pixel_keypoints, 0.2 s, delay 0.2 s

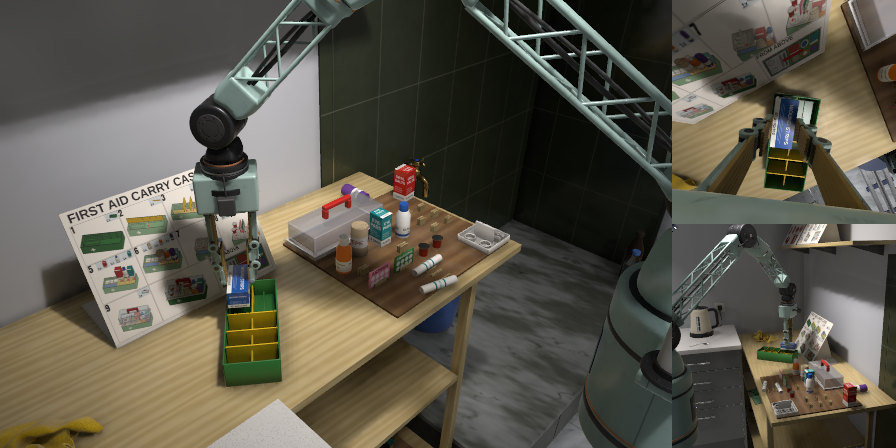R -210 99 1206, 0 85 52, 99 -6 10, 44. Camera 847, 0 -85 -52

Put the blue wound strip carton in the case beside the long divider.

R396510509388582509415579509
